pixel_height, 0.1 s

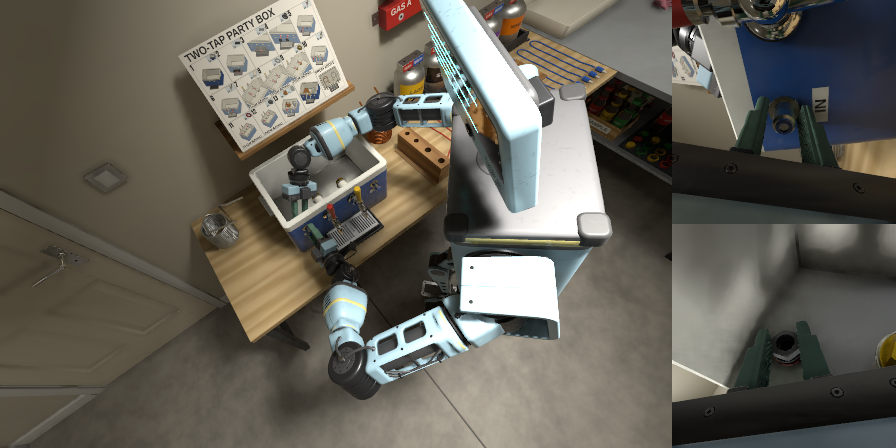R -276 919 525, -15 74 -65, 70 55 46, 26. L -235 920 470, -55 1 83, -27 94 -20, 29. Base. Camera 1079, -14 87 46, 99 16 0

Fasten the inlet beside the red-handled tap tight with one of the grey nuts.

R299216160500500500474 L310230159502499498506 B500500500
